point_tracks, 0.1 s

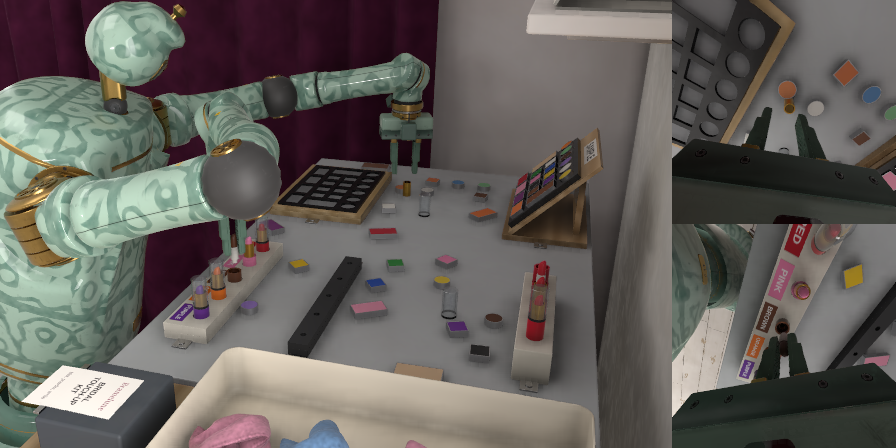R -168 36 1199, 1 92 39, 94 -15 31, 12. L 153 -126 1636, 0 92 40, 100 -2 6, 34. Base. Camera 590, 0 -92 -39
0: (227.7, 175.8, 1.152)
1: (223.2, 246.4, 1.194)
2: (242.4, 243.4, 1.204)
10: (405.5, 114.5, 1.589)
11: (415.4, 166.6, 1.638)
12: (391.5, 167.1, 1.635)
base: (0.000, 0.000, 0.000)

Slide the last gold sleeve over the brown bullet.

0: (227.1, 178.7, 1.154)
1: (222.9, 249.0, 1.196)
2: (240.7, 246.3, 1.206)
10: (406.5, 118.1, 1.596)
11: (416.8, 169.6, 1.646)
12: (393.0, 170.4, 1.643)
base: (0.000, 0.000, 0.001)
